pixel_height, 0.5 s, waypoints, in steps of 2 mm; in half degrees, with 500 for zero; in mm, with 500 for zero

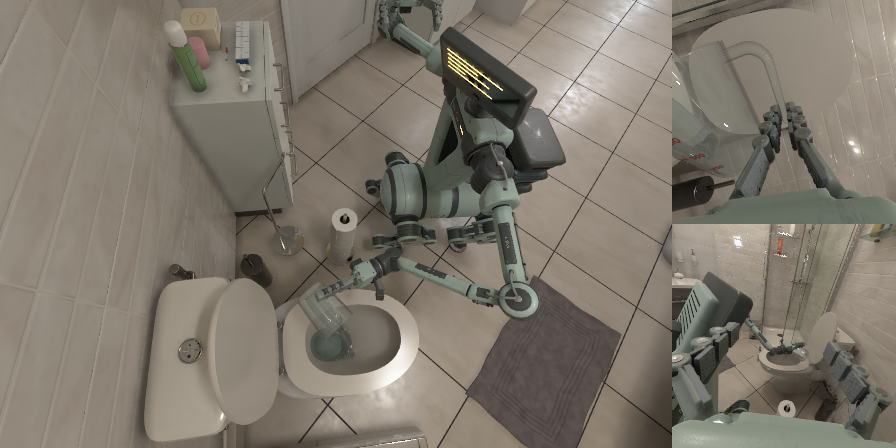R 206 479 759, -2 7 -100, -100 4 2, 116. L -10 863 168, -88 -9 -46, 6 -100 7, 9. Camera 1518, 3 91 41, 100 -3 0

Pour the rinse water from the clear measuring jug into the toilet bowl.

R411026520500500500500 L332305335522501520491
